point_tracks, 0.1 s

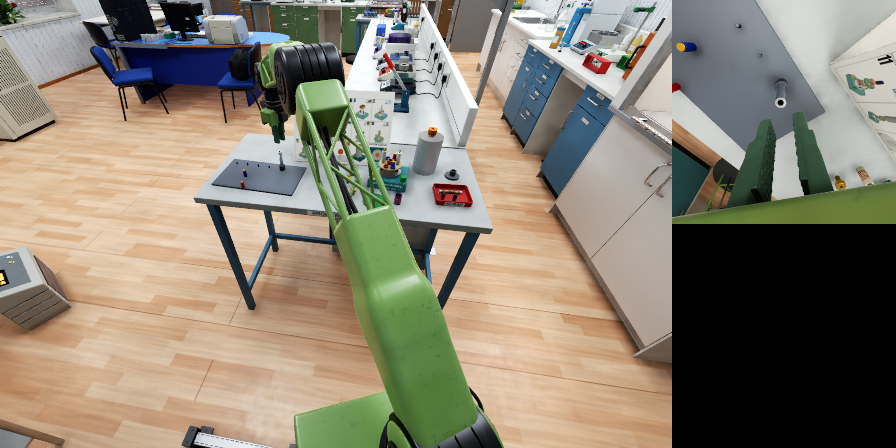R -221 -325 1130, 0 73 69, 54 -58 61, 20. Base. Camera 679, 0 -73 -69
0: (274.6, 110.8, 1.048)
1: (275.8, 143.1, 1.118)
2: (282.4, 139.0, 1.142)
base: (0.000, 0.000, 0.000)

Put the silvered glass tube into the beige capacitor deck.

0: (272.7, 110.2, 1.050)
1: (273.9, 142.3, 1.120)
2: (280.5, 138.3, 1.145)
